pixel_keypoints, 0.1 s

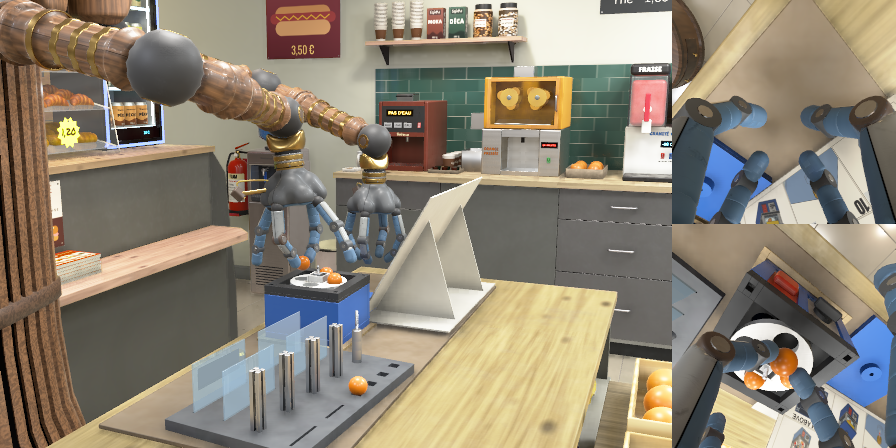R -69 67 1483, 13 99 10, 54 -15 83, 23, tips 0 -21 178, 116 0 177, 0 21 177, -116 0 177. L 94 76 1841, 0 98 18, 41 -16 90, 54, tips 0 36 179, 37 0 179, 0 -37 179, -36 0 179. Base. Camera 493, -1 -98 -18

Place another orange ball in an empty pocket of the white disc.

R457464500461554504469550496t500510495i500500500m500485492r500500500 L537473500543539502530548498t500501500i501500499m500500500r500500500 B500500500
